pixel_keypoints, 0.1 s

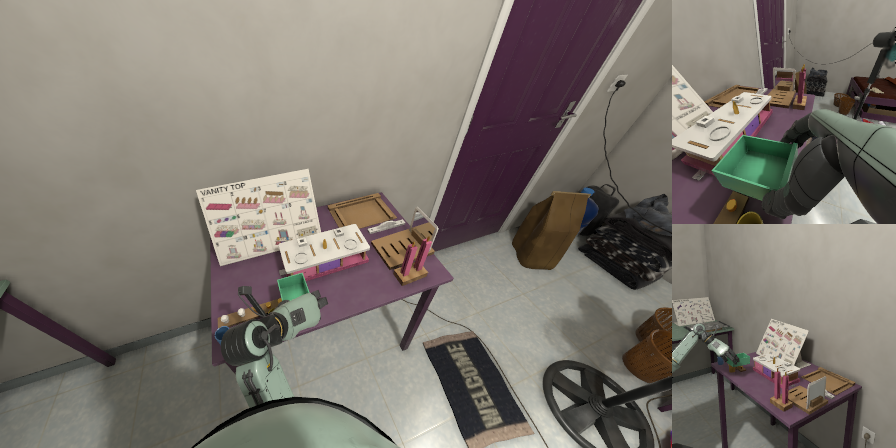R -111 235 741, -21 24 95, 93 -24 26, 78, tips 20 8 149, 30 105 150, 8 105 150, -14 51 68. Base. Head -23 43. Camera 805, 0 -73 -69

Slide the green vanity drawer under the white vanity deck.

R484614512464619514491605507t501520499i499490500m500489499r500500500 B500500500 E500500
